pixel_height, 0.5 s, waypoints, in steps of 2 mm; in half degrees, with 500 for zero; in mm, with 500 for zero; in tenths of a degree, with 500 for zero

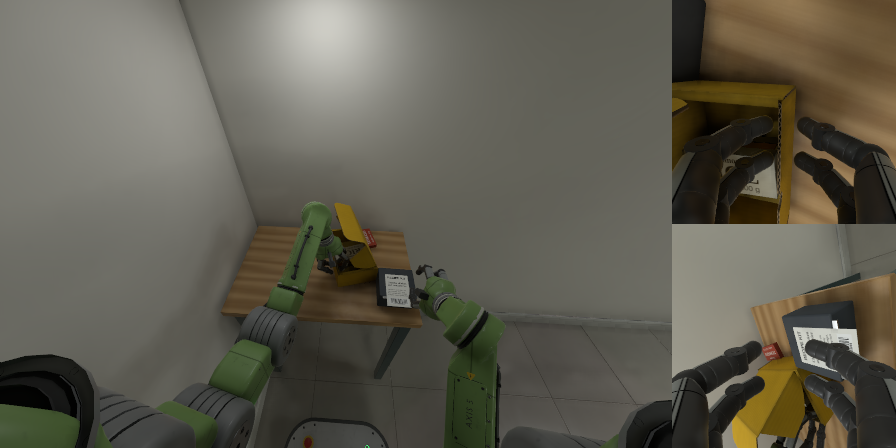R 241 556 333, 5 67 74, -30 72 -63, 38, tips 18 -27 147, 18 27 147, -18 27 147, -18 -27 146. L -4 664 471, 21 98 4, -96 21 -20, 20, tips 19 19 146, 18 -18 147, -18 -17 147, -18 18 146. Base. Camera 1601, 0 70 72, 100 0 0

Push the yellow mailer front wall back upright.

R422283522500500500501t500499500i500501500m500500499r500499500 L334266464500500500483t500490501i500509500m500509500r500491500
